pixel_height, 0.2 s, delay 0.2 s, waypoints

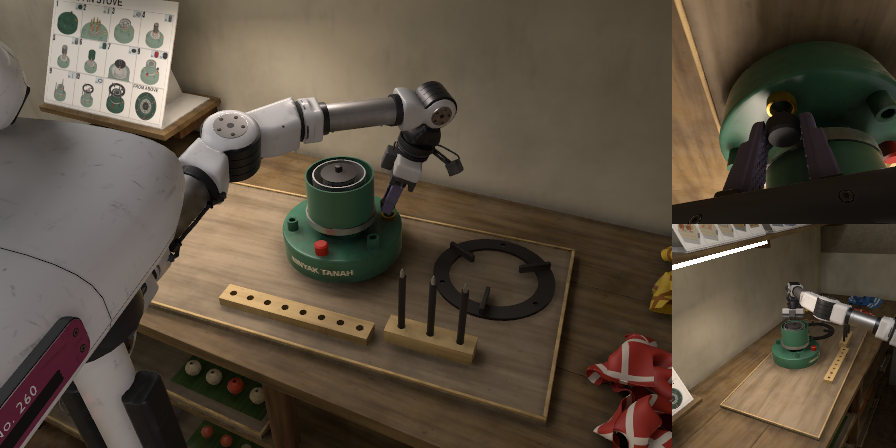R 69 668 966, -35 94 5, -14 0 -99, 28. Base. Camera 779, -3 60 80, 100 5 0

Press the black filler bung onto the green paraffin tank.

R387203107500500500472 B500500500
